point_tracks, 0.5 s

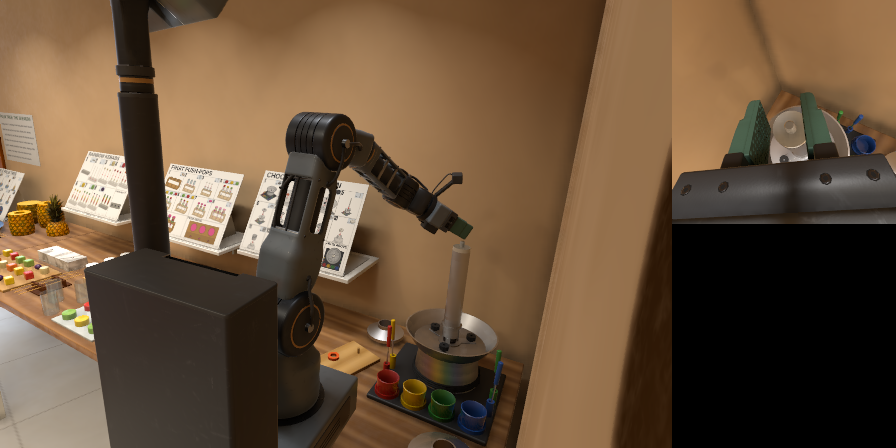R 317 11 1025, 85 48 20, 7 28 -96, 32. Base. Camera 727, 4 -96 -28
0: (422.3, 204.1, 1.001)
1: (457.2, 224.5, 1.050)
2: (464.6, 230.5, 1.001)
base: (0.000, 0.000, 0.000)

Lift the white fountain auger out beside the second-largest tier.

0: (423.4, 207.9, 1.005)
1: (458.3, 228.1, 1.053)
2: (465.6, 234.3, 1.004)
